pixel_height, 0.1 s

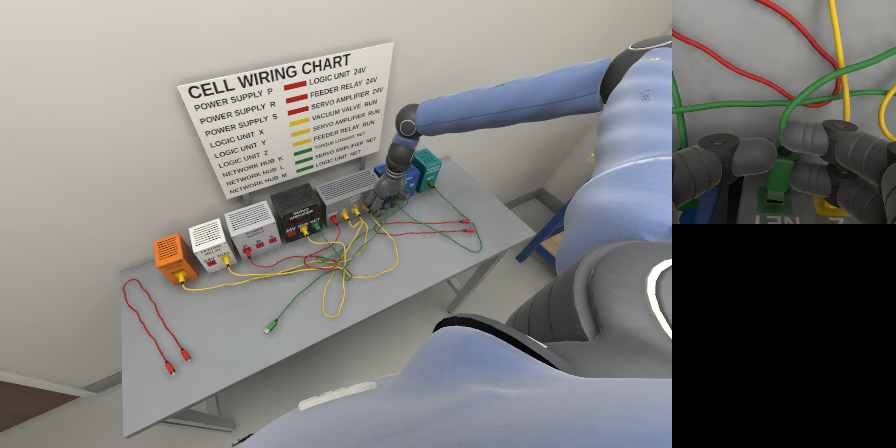R 163 783 679, -10 100 1, -86 -8 -50, 4, tips 0 -16 159, 15 7 159, -15 13 161. Base. Head -26 52. Camera 832, 0 79 62, 100 0 0

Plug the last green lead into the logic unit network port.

R380210047501496499496t500520487i500485491m500482490 B500500500 E500500
